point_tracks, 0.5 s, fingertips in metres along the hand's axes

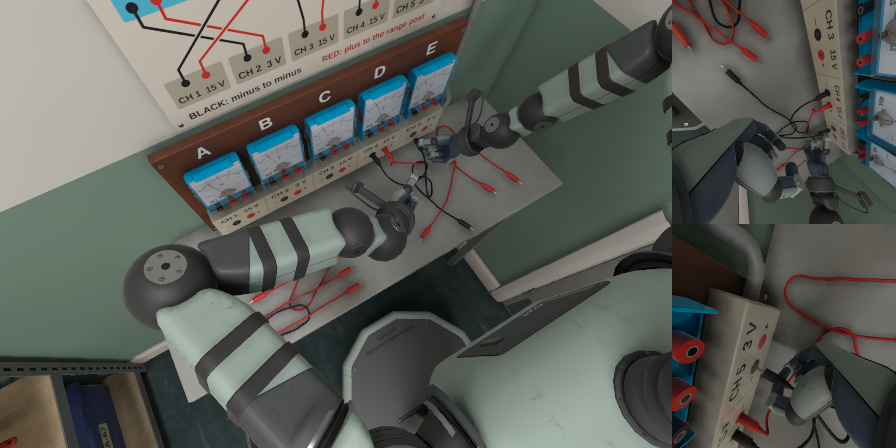R 194 -182 836, -94 -2 34, 33 17 93, 2, tips 15 28 90, 16 47 92, 6 38 52, -9 36 47. L 147 -81 675, 53 -76 37, 7 -40 -92, 11, tips 14 -23 90, 15 -56 91, 5 -36 63, -9 -34 55. Base. Camera 762, -1 -38 -93
0: (469.1, 144.2, 0.796)
1: (415.1, 145.4, 0.826)
2: (416.1, 148.8, 0.846)
3 thumb: (0.015, 0.028, 0.090)
4 index: (0.016, 0.047, 0.092)
5 middle: (0.006, 0.038, 0.052)
6 ring: (-0.009, 0.036, 0.047)
10: (380.8, 228.6, 0.631)
11: (413.0, 177.1, 0.661)
12: (408.7, 185.1, 0.689)
13 thumb: (0.014, -0.023, 0.090)
14 index: (0.015, -0.056, 0.091)
15 middle: (0.005, -0.036, 0.063)
16 ring: (-0.009, -0.034, 0.055)
base: (0.000, 0.000, 0.000)

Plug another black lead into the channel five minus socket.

0: (467.6, 140.7, 0.800)
1: (413.9, 141.5, 0.827)
2: (414.7, 144.9, 0.846)
3 thumb: (0.016, 0.037, 0.086)
4 index: (0.018, 0.038, 0.087)
5 middle: (0.006, 0.038, 0.053)
10: (380.7, 228.9, 0.630)
11: (412.9, 177.2, 0.660)
12: (408.6, 185.3, 0.689)
14 index: (0.014, -0.056, 0.091)
16 ring: (-0.009, -0.034, 0.056)
